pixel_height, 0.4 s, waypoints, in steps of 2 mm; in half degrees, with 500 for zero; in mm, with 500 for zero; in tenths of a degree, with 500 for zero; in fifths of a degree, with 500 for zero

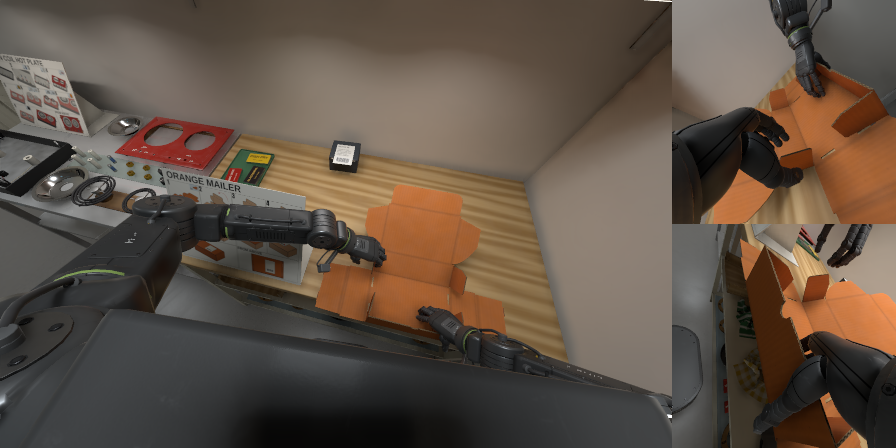R 267 690 79, 3 100 -4, -52 5 85, 81, tips 13 -12 103, 17 86 105, 3 88 104, -11 82 102, -23 82 89. L 88 591 243, 15 99 8, -98 14 15, 39, tips 13 -13 104, 18 -65 105, 4 -65 105, -10 -65 102, -23 -67 92. Base. Head 8 58. Camera 1566, 0 85 53, 100 0 0

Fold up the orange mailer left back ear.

R430331435496500499499t500502501i500500500m500499501r500500500l500501500 L374261485503515509501t500500500i500500500m500500500r500500501l500500500 B500500500
